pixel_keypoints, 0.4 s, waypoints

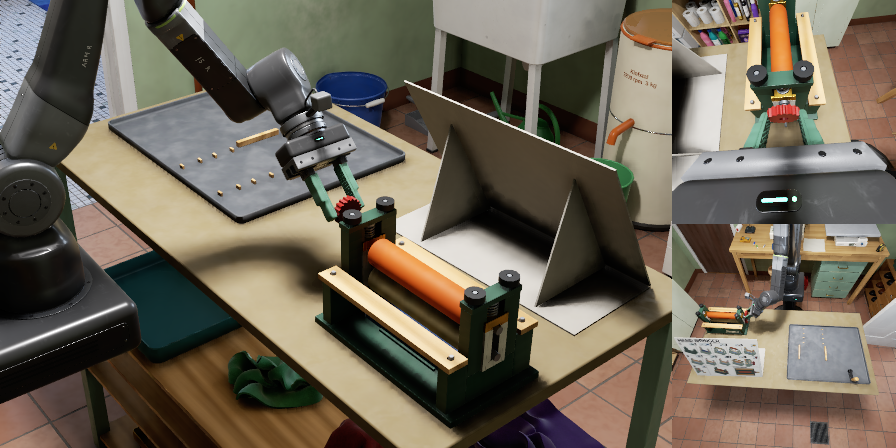R 11 -25 1470, 44 89 -11, -79 32 -52, 41. Base. Camera 890, -1 -86 -51

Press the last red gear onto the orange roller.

R472377503519473501492488505 B500500500
